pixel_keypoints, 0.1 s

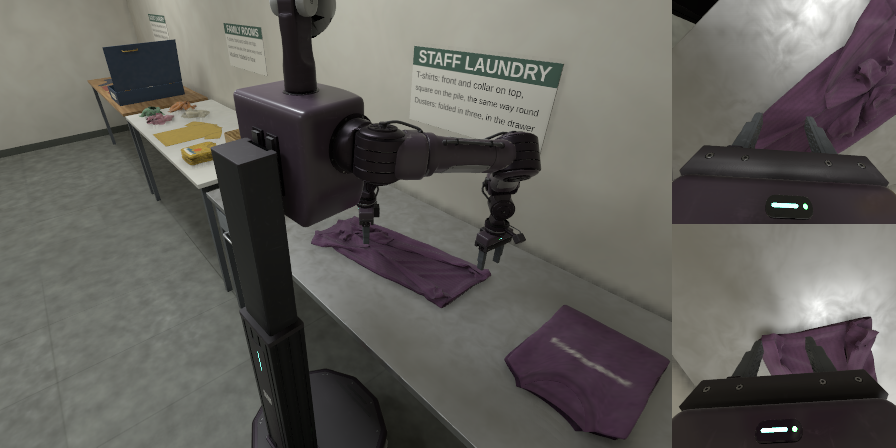R 491 123 1229, 4 85 53, -87 29 -40, 60. L 103 37 1319, 4 84 54, 2 -54 84, 61. Base. Camera 1693, -4 -84 -54

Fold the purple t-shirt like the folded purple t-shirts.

R659511497661551497644564497 L530470496529506497530525497 B500456499
